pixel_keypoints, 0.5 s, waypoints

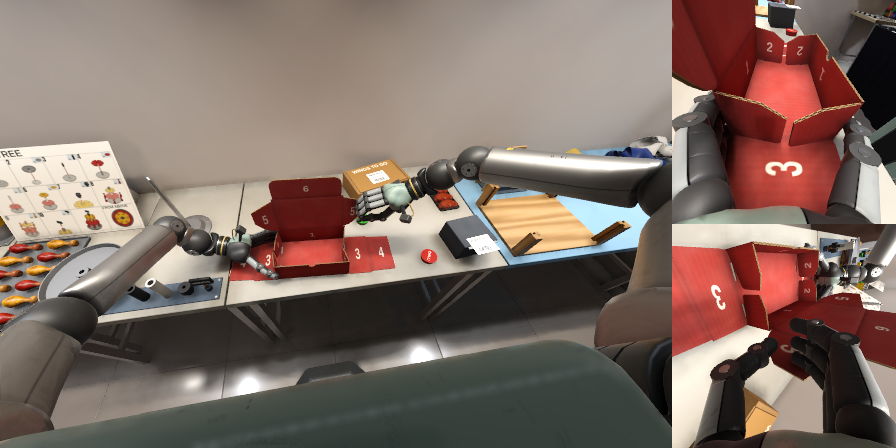R 83 -27 669, -79 41 45, -61 -46 -64, 14, tips 0 -16 145, 23 15 147, 0 15 147, -23 15 146. L -188 94 722, 94 17 28, 5 76 -65, 126, tips 0 80 142, 23 -73 146, 0 -73 146, -23 -74 146. Base. Head -9 52. Camera 662, 0 -62 -79

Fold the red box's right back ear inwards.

R582473481548506492544501503t500499500i500500500m500500500r500500500 L402535501438572504444517496t500489505i500503501m500509503r500506502 B501500500 E501500
